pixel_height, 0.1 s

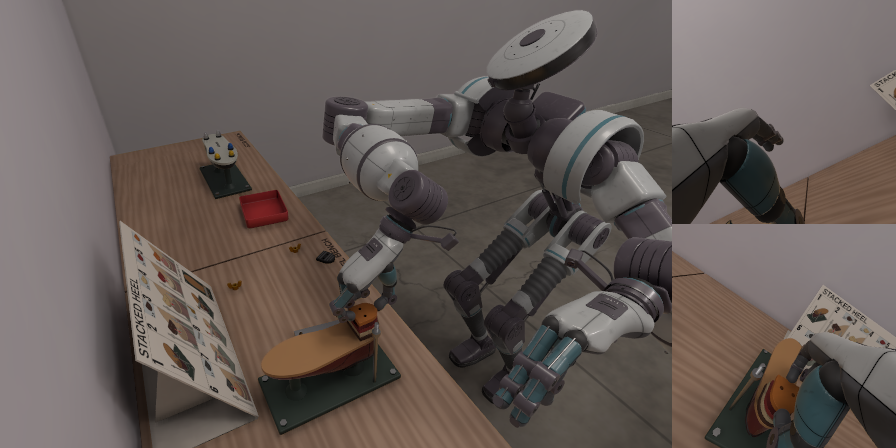R 38 608 586, -4 100 -3, -89 -5 -46, 27, tips 24 26 134, 25 91 136, 9 56 79. L 232 480 315, -50 78 -37, 63 62 47, 119, tips 21 14 152, 30 -130 154, 6 -130 154. Base. Camera 761, -2 56 83, 100 3 0

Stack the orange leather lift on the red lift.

R363314147500500500486t501505499i501495499m500500500 L530396280t500500500i500500500m500500500 B500500500
